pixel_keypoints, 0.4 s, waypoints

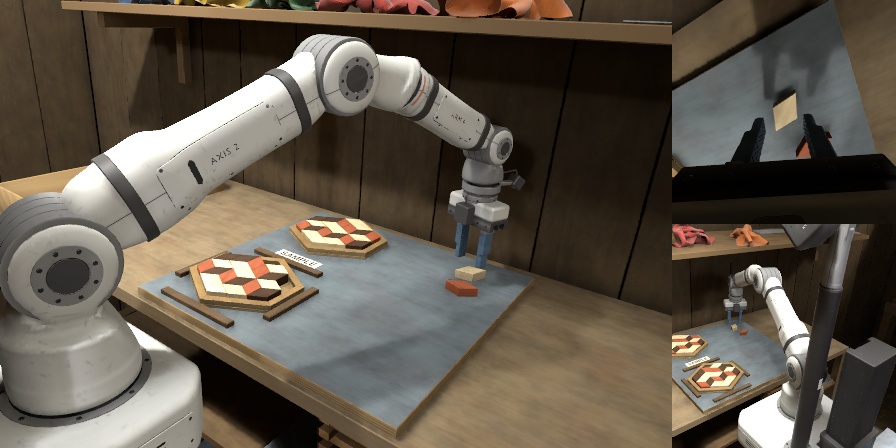R 265 63 1022, -4 93 37, 52 34 -79, 44. Base. Camera 495, 4 -93 -37

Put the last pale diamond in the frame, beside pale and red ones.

R642468504621543506648563502
